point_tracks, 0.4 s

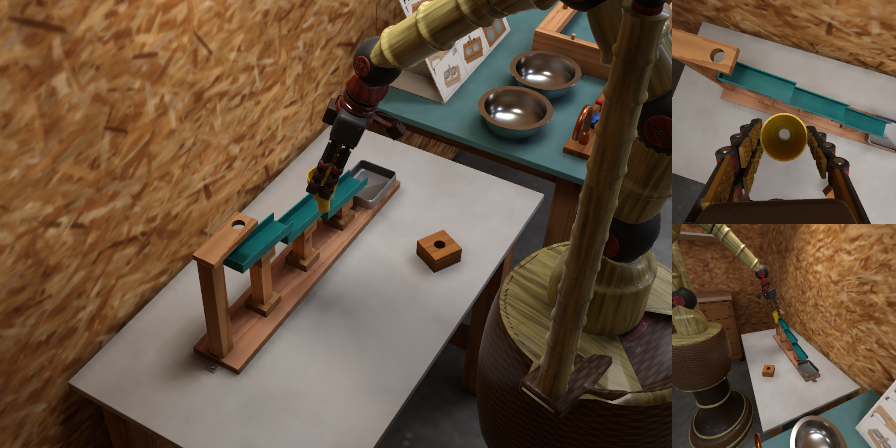R -21 -89 1704, -33 64 69, 20 -67 71, 55. Base. Camera 1415, 0 -73 -68
0: (345.3, 128.8, 1.621)
1: (319.2, 187.8, 1.677)
2: (327.8, 162.2, 1.731)
base: (0.000, 0.000, 0.000)

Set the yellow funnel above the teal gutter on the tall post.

0: (297.2, 125.3, 1.562)
1: (272.1, 185.1, 1.620)
2: (281.1, 162.0, 1.668)
